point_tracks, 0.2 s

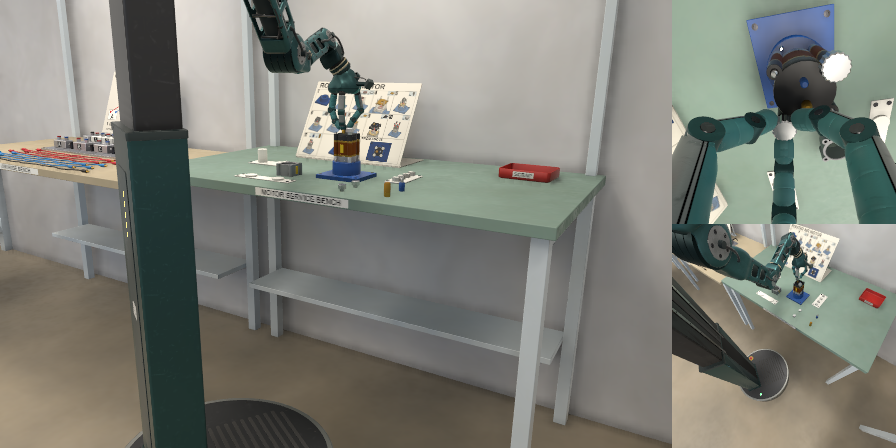R 24 -293 1692, -1 97 26, -95 8 -31, 16, tips 0 -16 151, 14 8 151, -15 8 151. Base. Camera 1166, 0 -96 -26
0: (343.6, 82.4, 1.661)
1: (348.9, 123.9, 1.698)
2: (337.5, 124.2, 1.687)
3: (0.000, -0.016, 0.151)
4: (0.014, 0.008, 0.151)
5: (-0.015, 0.008, 0.151)
base: (0.000, 0.000, 0.000)

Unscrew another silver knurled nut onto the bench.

0: (343.8, 82.2, 1.659)
1: (345.8, 123.7, 1.699)
2: (341.2, 124.2, 1.684)
3: (0.000, -0.006, 0.146)
4: (0.001, 0.000, 0.144)
5: (-0.001, 0.001, 0.144)
